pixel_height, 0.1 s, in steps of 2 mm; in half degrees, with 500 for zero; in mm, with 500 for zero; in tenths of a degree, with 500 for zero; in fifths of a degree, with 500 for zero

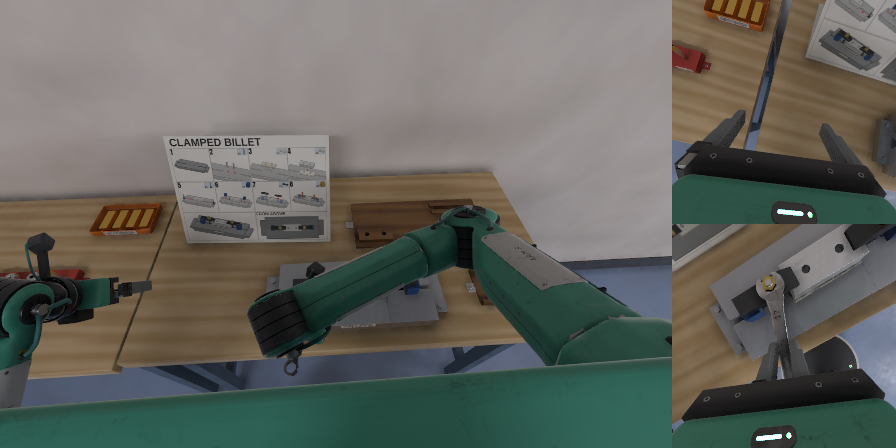R -61 594 206, 9 94 34, 96 1 -29, 17. L -453 541 250, -7 86 51, 99 0 13, 110. Base. Head -4 52. Camera 1544, 0 79 61, 100 0 0

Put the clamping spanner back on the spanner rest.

R302318475499507501483 L114288502 B500500500 E501500
